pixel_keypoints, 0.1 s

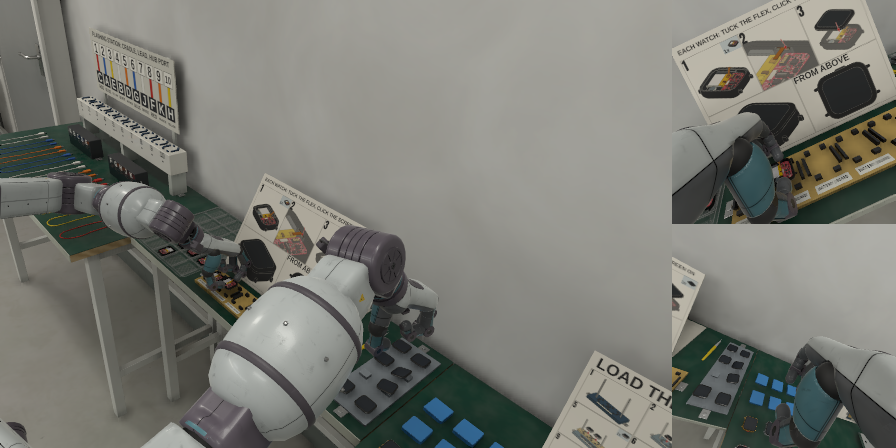R 106 205 864, -9 87 49, 83 -21 51, 22, tips 24 29 133, 25 87 135, 8 55 93. L -290 164 1383, 6 91 40, -69 33 -65, 17, tips 24 -32 134, 25 -83 136, 9 -56 79. Base. Camera 868, 8 -87 -49

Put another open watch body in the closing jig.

R572593500550685499571672502t500500500i500500500m500499500 L387531502390592505397588498t500492497i501508497m500500500 B500500500
